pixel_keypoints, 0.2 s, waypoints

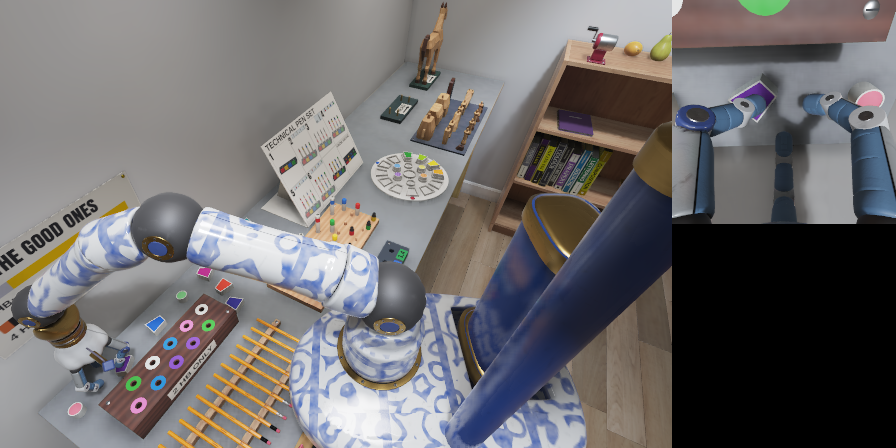R -506 317 787, -2 72 70, -86 34 -37, 40, tips 0 -27 146, 24 14 146, -24 14 147. Base. Camera 822, 2 -71 -70

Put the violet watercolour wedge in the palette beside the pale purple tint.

R239672505281701506248723502t500499501i500500500m500500500 B500500500
